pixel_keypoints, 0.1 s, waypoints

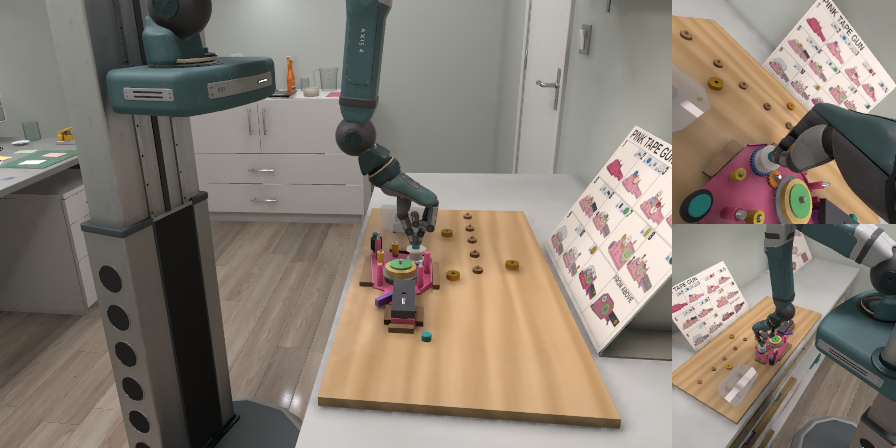R 159 27 1083, 4 93 36, 98 3 -19, 0, tips 15 40 124, 17 50 125, 6 43 67. Base. Camera 493, -3 -93 -36

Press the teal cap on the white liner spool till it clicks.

R581434501574520501584520501t500492500i498511501m500500505 B500500499
